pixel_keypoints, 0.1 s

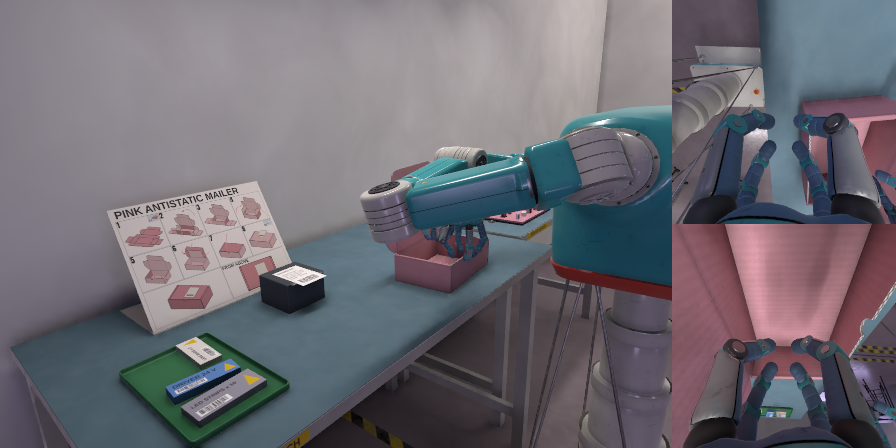R 273 35 1223, -18 98 4, 10 6 -99, 26, tips 0 -21 123, 20 0 124, 0 19 123, -19 0 124. L 298 68 1050, 6 95 32, -100 6 -1, 31, tips 0 23 122, 22 0 122, 0 -22 122, -22 0 122. Base. Camera 1282, -5 -96 -27

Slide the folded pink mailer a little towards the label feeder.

R616445529608506539615510531t500495500i506500500m500508500r492500500 L631462479618540479644537478t500502501i503500501m500497501r498500501 B500500500
